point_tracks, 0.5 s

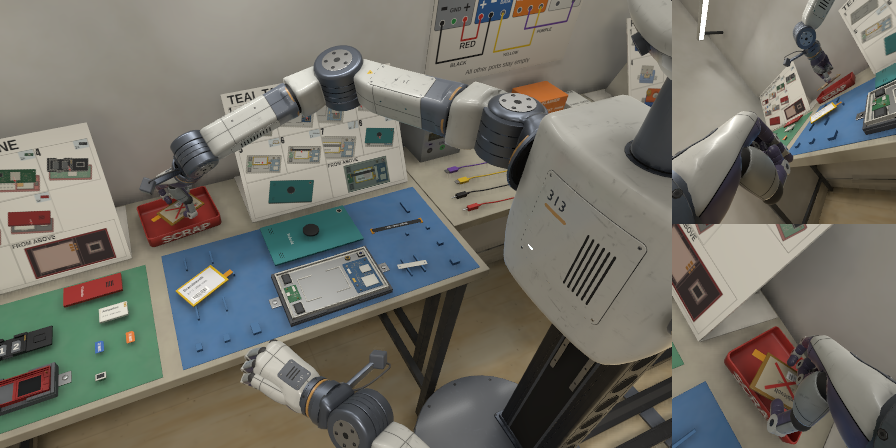R -359 -31 1065, 0 72 69, -77 -44 46, 33, tips 16 14 110, 16 79 109, 6 45 63, -11 43 56, -22 42 51. L -126 240 788, -53 30 80, 62 77 13, 0, tips 21 -44 80, 17 -48 125, 6 -43 74, -10 -41 66, -22 -39 60. Base. Camera 772, 0 -72 -69
0: (164.6, 167.1, 0.982)
1: (185.1, 214.4, 1.053)
2: (170.9, 204.4, 1.077)
3: (0.016, 0.014, 0.110)
4: (0.016, 0.079, 0.109)
5: (0.006, 0.045, 0.063)
6: (-0.011, 0.043, 0.056)
7: (-0.022, 0.042, 0.051)
10: (293.1, 360.5, 0.692)
11: (264.5, 369.2, 0.789)
12: (256.8, 360.5, 0.786)
13: (0.021, -0.044, 0.080)
14: (0.017, -0.048, 0.125)
15: (0.006, -0.043, 0.074)
16: (-0.010, -0.041, 0.066)
17: (-0.022, -0.039, 0.060)
base: (0.000, 0.000, 0.000)

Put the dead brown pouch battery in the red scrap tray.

0: (162.5, 163.3, 1.009)
1: (180.3, 208.3, 1.083)
2: (171.6, 200.7, 1.103)
3: (0.016, 0.020, 0.109)
4: (0.016, 0.073, 0.108)
7: (-0.021, 0.042, 0.051)
10: (293.2, 360.4, 0.692)
11: (264.6, 369.1, 0.789)
12: (256.9, 360.4, 0.786)
16: (-0.010, -0.040, 0.066)
